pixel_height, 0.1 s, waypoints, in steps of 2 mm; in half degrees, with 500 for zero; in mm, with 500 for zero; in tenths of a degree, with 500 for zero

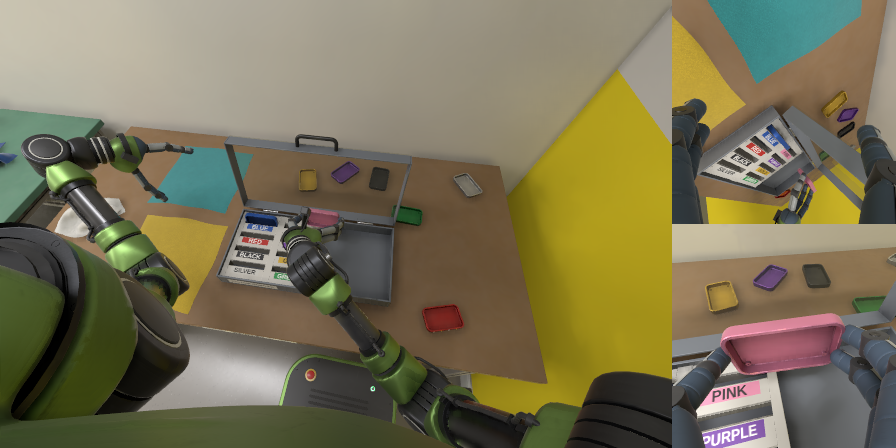R -42 629 403, 32 52 79, 94 -11 -31, 91, tips 0 -56 146, 12 56 147, -12 49 147. L -446 567 518, 50 84 21, 53 -49 69, 126, tips 0 75 145, 12 -74 147, -12 -74 147. Base. Camera 1599, 0 85 53, 100 0 0

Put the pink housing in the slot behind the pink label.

R301216480510491506485t500509501i500487501m500498500 L173172517500500500500
